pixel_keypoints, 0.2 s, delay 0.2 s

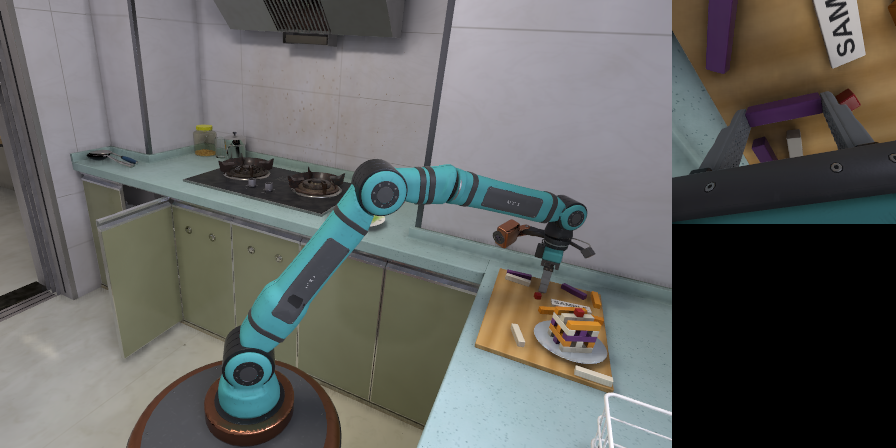R 623 174 1238, -6 92 39, -51 31 -81, 71. Base. Camera 1030, 6 -92 -39

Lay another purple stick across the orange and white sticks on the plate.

R718520492709566489707583495 B500500500
